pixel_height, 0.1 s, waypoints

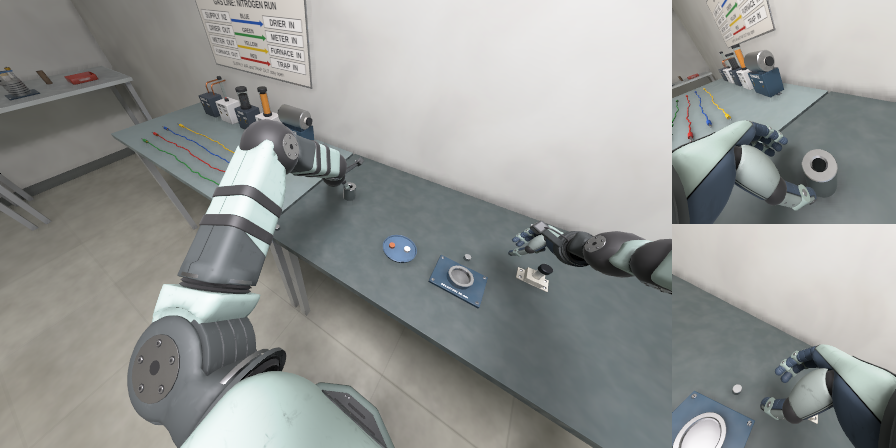R 440 447 322, -29 92 27, 68 0 73, 31, tips 13 17 105, 20 61 105, 5 61 105, -8 34 56. L 20 521 668, 43 84 32, 59 0 -81, 64, tips 13 -1 104, 18 -78 106, 3 -77 105, -10 -79 102. Camera 610, 0 75 66, 100 0 0

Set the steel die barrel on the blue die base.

R515251127477503474501t500500500i500500500m500500500r500500500 L341182086500500500501t500501500i500500500r500500500
